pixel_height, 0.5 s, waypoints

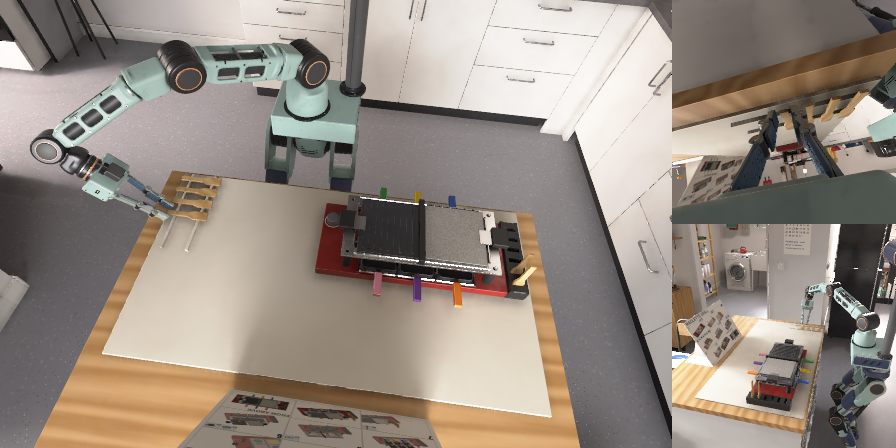R -439 857 636, 70 71 -9, 12 1 99, 24. Base. Camera 892, 3 82 57, 100 -4 0

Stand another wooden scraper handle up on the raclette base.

R162208035500500500482
